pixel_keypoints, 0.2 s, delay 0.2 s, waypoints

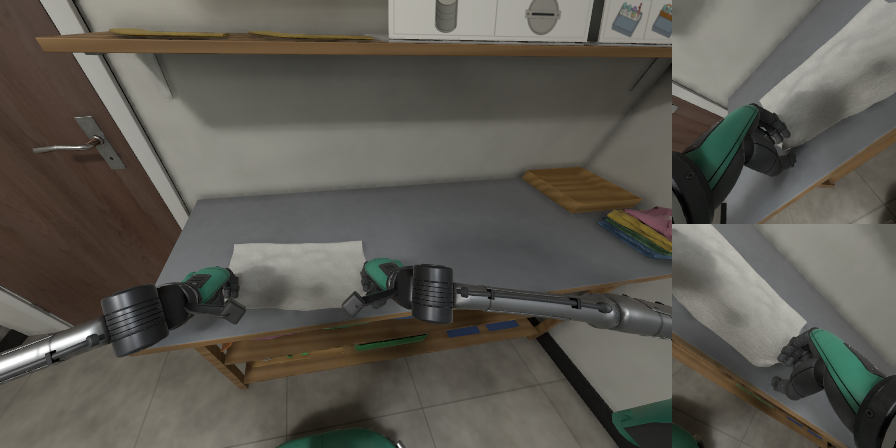R 80 158 501, -4 71 70, -24 -69 68, 25, tips 15 27 125, 21 67 125, 4 67 126, -13 67 121, -27 69 109. L -230 169 480, -3 68 73, 1 73 -68, 25, tips 15 -27 124, 21 -67 125, 4 -67 125, -13 -68 122, -28 -70 110. Base. Head -9 34. Camera 1281, 2 -73 -68

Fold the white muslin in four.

R543546500538613486531587491t500500500i500500500l500501500 L366567480383634466392600482t500500500i500500500r500500500l499500500 B500500500 E499500
